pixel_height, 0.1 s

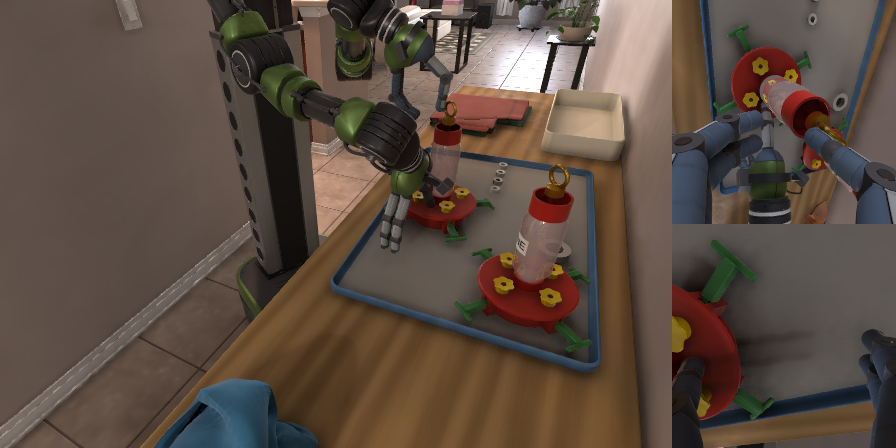R 126 462 655, 7 100 6, -64 9 -76, 126, tips 0 -79 144, 12 74 147, -12 74 147. L 161 270 765, 34 93 -17, 83 -38 -41, 36, tips 0 27 145, 12 -26 146, -12 -26 146. Base. Camera 510, -3 57 82, 100 5 0

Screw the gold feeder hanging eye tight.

R409228030493501508494t500512505i500500500m500500500 L434106238501500500501t500501501i500500500m500500500 B500500500
